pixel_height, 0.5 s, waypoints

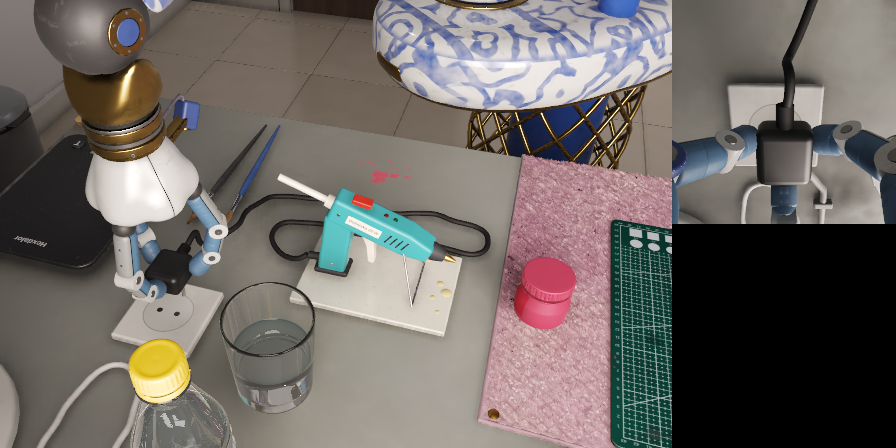R -164 446 435, 2 100 3, 69 1 -72, 34, tips 0 -25 145, 22 14 146, -20 12 145. Camera 514, -1 67 74, 100 1 0

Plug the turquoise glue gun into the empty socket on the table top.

R156277060500499501485t500533480i461474466m537479470
